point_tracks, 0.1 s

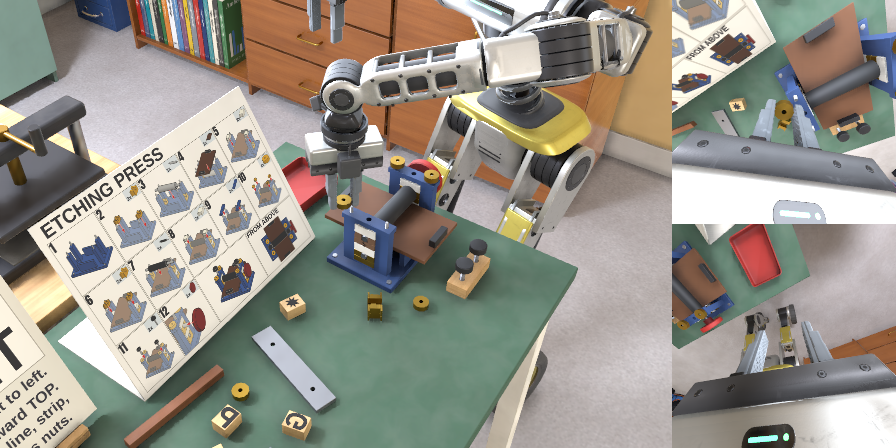R -18 -347 1316, 0 74 68, -65 -51 56, 48. L 12 -40 1176, 0 73 68, 98 -15 16, 24. Base. Camera 1761, 0 -73 -68
0: (323.8, -37.1, 1.235)
1: (337.2, 35.4, 1.297)
2: (312.7, 21.5, 1.335)
10: (343.1, 136.8, 1.094)
11: (356.0, 195.7, 1.179)
12: (328.8, 199.7, 1.172)
base: (0.000, 0.000, 0.000)

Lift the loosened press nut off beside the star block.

0: (323.7, -37.0, 1.235)
1: (337.1, 35.6, 1.297)
2: (312.6, 21.7, 1.335)
10: (333.5, 151.1, 1.094)
11: (339.7, 212.0, 1.175)
12: (327.4, 209.8, 1.178)
